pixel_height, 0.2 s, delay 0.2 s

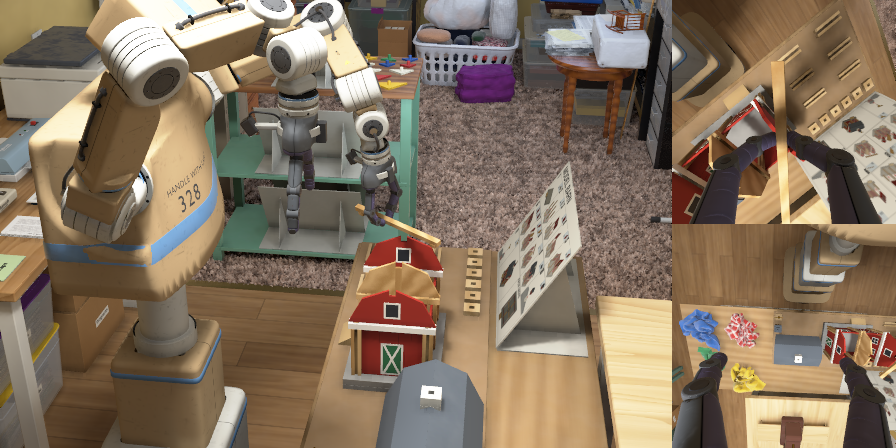R -62 646 1317, 0 100 0, 14 0 99, 126, tips 0 -74 146, 0 74 147. L 92 911 1780, 14 98 14, 69 -20 70, 5, tips 0 9 145, 0 -13 145. Base. Camera 1181, -1 46 89, 100 1 0

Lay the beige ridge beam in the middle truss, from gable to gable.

R301201535500500500500 L389223269502536497495t500479489i500531483 B500500500
